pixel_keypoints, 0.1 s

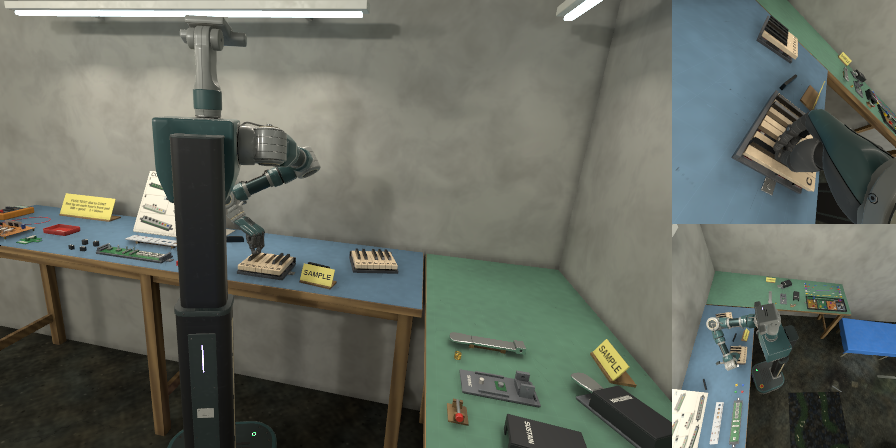R -311 103 1479, -5 96 29, 97 11 -20, 0, tips 15 43 124, 23 52 125, 6 49 123, -10 41 59, -21 41 53. Base. Camera 590, 5 -96 -28

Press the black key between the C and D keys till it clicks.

R418497502415541502423543501t501513495i499495498m500497499r500501498l500501499 B500500500
